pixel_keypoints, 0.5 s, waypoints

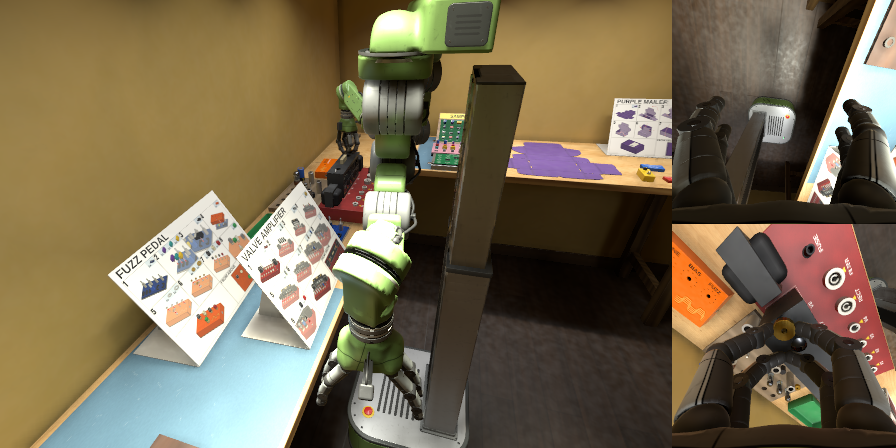R 51 -330 1586, 2 87 49, 62 37 -69, 18, tips 18 -16 146, 18 18 146, -18 7 143, -18 -5 142. L 54 269 555, 4 86 51, -98 -6 17, 126, tips 18 74 147, 18 -74 147, -18 -74 147, -18 74 147. Base. Camera 722, -4 -86 -51

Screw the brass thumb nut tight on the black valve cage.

R510348508511386508509389513t500502500i500496499m500506502r500493503 L533674500 B500500500
